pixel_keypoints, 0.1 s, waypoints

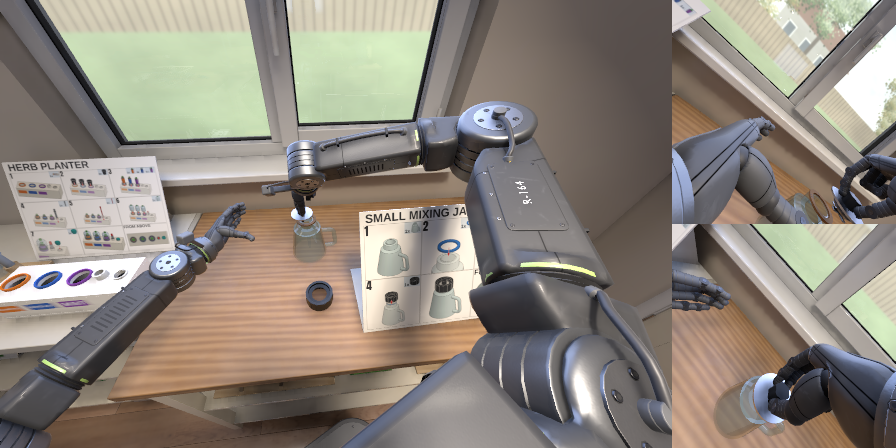R -92 -39 596, 0 73 68, -26 -66 71, 15, tips 13 25 104, 20 52 106, 5 52 105, -8 33 50, -18 33 45. L -222 -11 588, 90 -24 37, 44 61 -66, 81, tips 13 31 89, 18 -110 90, 4 -111 91, -10 -111 88, -25 -104 72. Base. Head -29 43. Camera 1375, 0 -73 -68

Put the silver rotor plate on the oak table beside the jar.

R461448427468512444467504428t502517494i498490497m500492496r500500499l500501499 L364510499418509503412477494t499501500i500500500m500500500r500500500l499498497 B500500500 E501500
